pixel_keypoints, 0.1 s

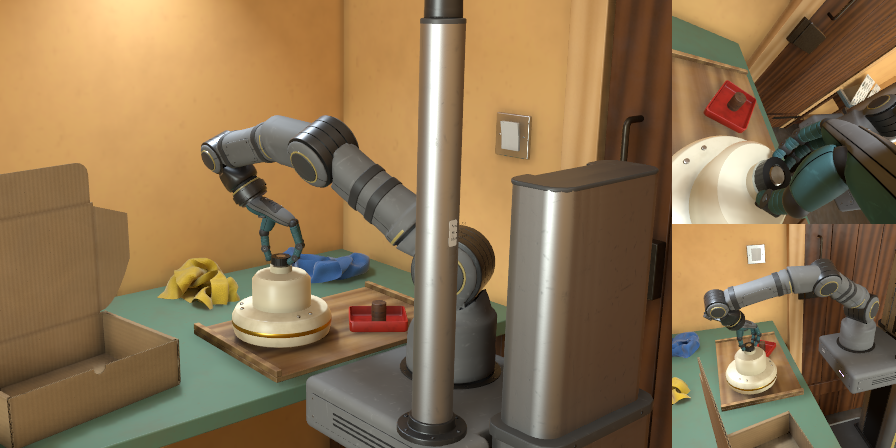R -100 59 1619, 0 97 24, 94 8 -34, 33, tips 13 15 105, 21 61 105, 5 60 106. Base. Camera 617, 0 -97 -25

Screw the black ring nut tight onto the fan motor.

R444451500429545497462548502t500494500i500506500m500507500 B500500500
